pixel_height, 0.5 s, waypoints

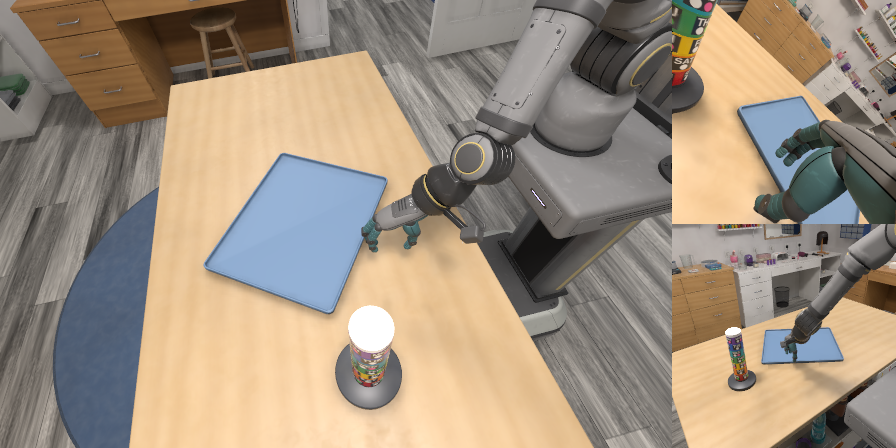R 66 509 321, 0 100 0, -100 0 5, 44, tips 13 11 104, 20 68 106, 5 68 106. Base. Camera 606, -5 81 59, 100 6 0

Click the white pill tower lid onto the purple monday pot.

R390243098500499500501t500500500i500500500m500500500 B500500500
